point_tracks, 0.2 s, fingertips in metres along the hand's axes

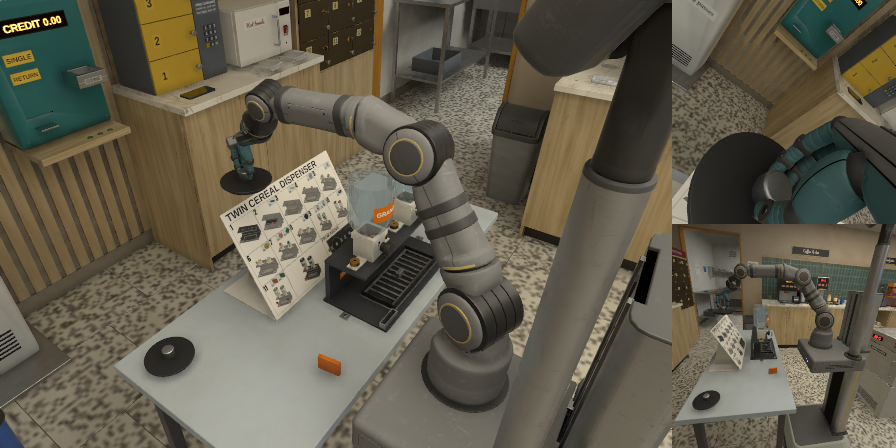R -198 -113 1037, 1 82 57, -60 -45 66, 20, tips 13 22 104, 18 55 105, 4 54 105. Base. Camera 887, -1 -82 -57
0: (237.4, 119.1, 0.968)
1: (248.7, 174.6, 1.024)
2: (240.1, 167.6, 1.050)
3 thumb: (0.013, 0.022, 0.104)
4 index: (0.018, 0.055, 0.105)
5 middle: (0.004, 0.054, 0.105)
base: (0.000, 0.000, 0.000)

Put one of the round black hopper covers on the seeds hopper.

0: (267.3, 111.6, 0.989)
1: (274.9, 165.3, 1.048)
2: (269.6, 161.1, 1.065)
3 thumb: (0.015, 0.042, 0.098)
4 index: (0.017, 0.041, 0.101)
5 middle: (0.004, 0.048, 0.102)
